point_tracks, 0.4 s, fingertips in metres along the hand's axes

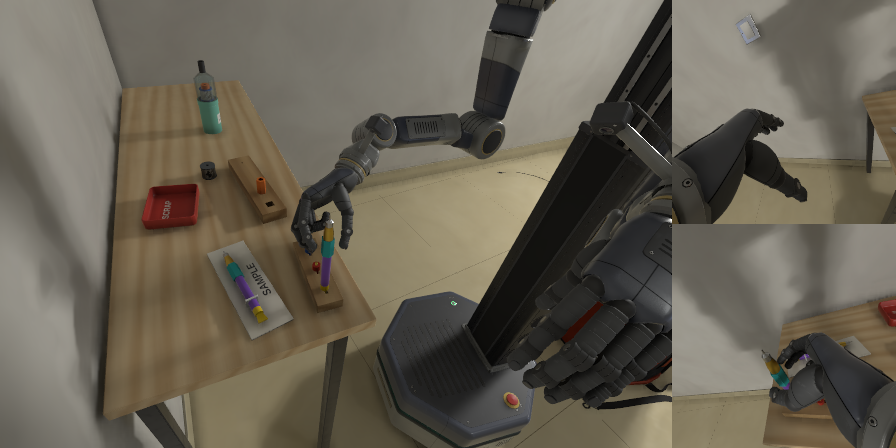R -15 31 581, 11 96 -25, -98 6 -18, 38, tips 16 20 124, 24 73 125, 6 73 126, -10 40 66, -21 39 60. L 193 100 331, -41 69 59, 60 -28 75, 96, tips 15 12 123, 21 -106 124, 4 -106 125, -13 -107 122, -28 -104 102. Base. Camera 1323, 7 -75 -66
0: (319.5, 174.9, 0.610)
1: (343.2, 240.1, 0.586)
2: (309.2, 242.6, 0.575)
3 thumb: (0.016, 0.020, 0.124)
4 index: (0.024, 0.073, 0.125)
5 middle: (0.006, 0.073, 0.126)
6 ring: (-0.010, 0.040, 0.066)
7 little: (-0.021, 0.039, 0.060)
10: (658.1, 244.6, 0.260)
11: (545.6, 299.9, 0.374)
12: (526.2, 362.8, 0.287)
13 thumb: (0.015, 0.012, 0.123)
14 index: (0.021, -0.106, 0.124)
15 middle: (0.004, -0.106, 0.125)
16 ring: (-0.013, -0.107, 0.122)
17 little: (-0.028, -0.104, 0.102)
base: (0.000, 0.000, 0.000)

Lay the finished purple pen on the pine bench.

0: (319.5, 175.0, 0.610)
1: (339.4, 240.4, 0.584)
2: (313.1, 242.4, 0.577)
3 thumb: (0.015, 0.027, 0.124)
4 index: (0.024, 0.066, 0.125)
5 middle: (0.006, 0.065, 0.126)
7 little: (-0.021, 0.039, 0.059)
10: (657.9, 244.6, 0.260)
11: (545.4, 299.9, 0.374)
12: (526.1, 362.8, 0.287)
